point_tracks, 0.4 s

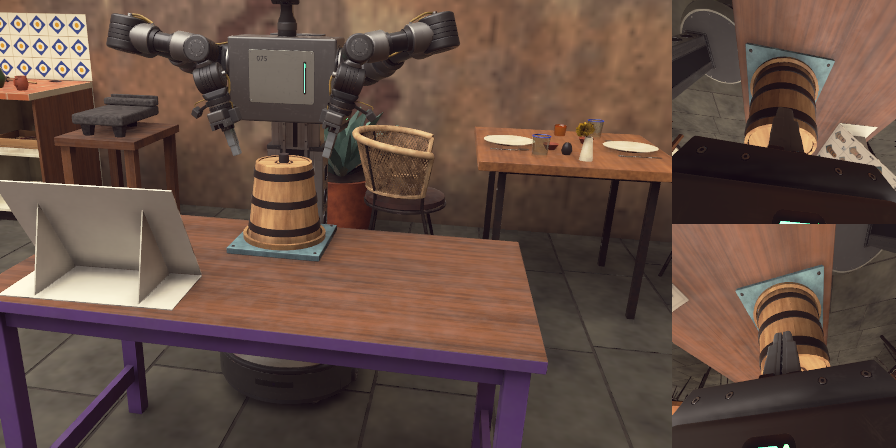R -280 -206 1752, 30 92 24, 20 -31 93, 0. L -24 -195 1711, -28 89 35, -24 29 -93, 0. Base. Camera 1380, 2 -95 -33
0: (220.4, 108.4, 1.723)
1: (234.0, 150.4, 1.742)
2: (236.5, 149.0, 1.761)
10: (338.9, 110.3, 1.669)
11: (325.4, 152.8, 1.702)
12: (327.3, 151.4, 1.721)
base: (0.000, 0.000, 0.000)

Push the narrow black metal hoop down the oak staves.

0: (193.5, 95.7, 1.736)
1: (194.6, 141.1, 1.733)
2: (208.2, 135.7, 1.808)
10: (335.3, 94.2, 1.678)
11: (328.9, 140.8, 1.684)
12: (338.7, 136.1, 1.750)
base: (0.000, 0.000, 0.001)
